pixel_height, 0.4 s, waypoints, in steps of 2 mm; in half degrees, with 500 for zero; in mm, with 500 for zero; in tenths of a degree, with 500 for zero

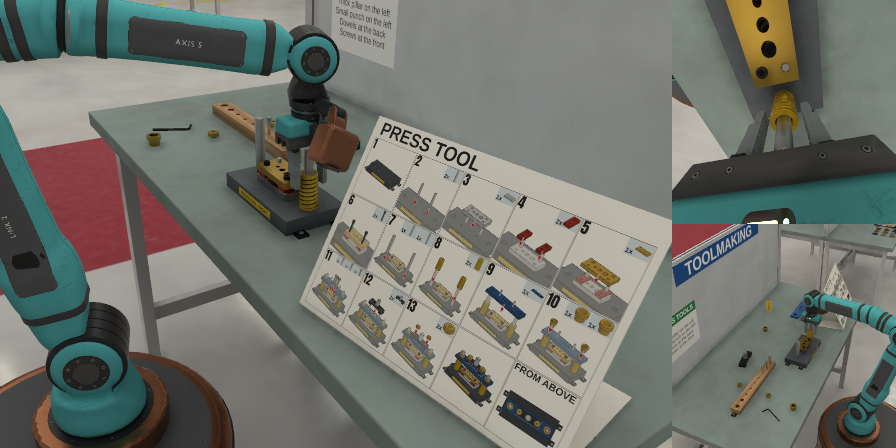R -36 461 1015, 0 100 0, 83 0 56, 46. Base. Camera 1418, 1 48 88, 100 -3 0

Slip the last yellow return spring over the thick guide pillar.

R309142513 B500500500
